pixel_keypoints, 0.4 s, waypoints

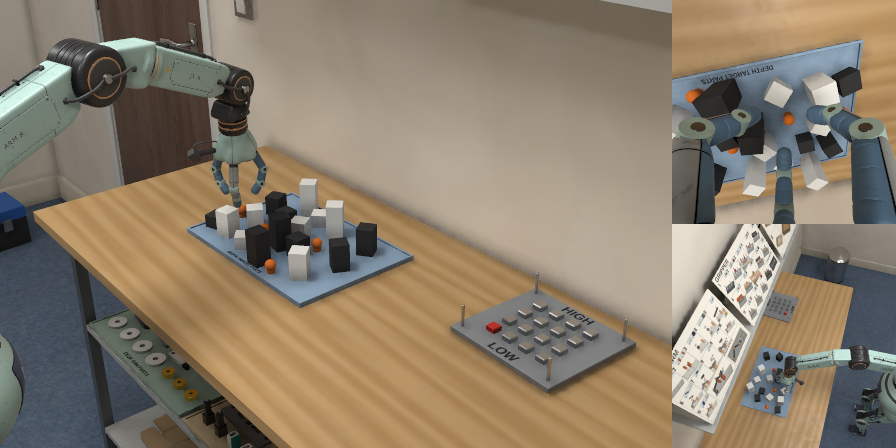R -206 -67 1873, 2 83 55, 3 -55 83, 54, tips 0 -35 147, 30 17 147, -30 18 147. Base. Camera 897, -3 -90 -44

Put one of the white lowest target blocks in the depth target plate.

R403445525406530524410499526t500500500i500500500m500500500 B500500500
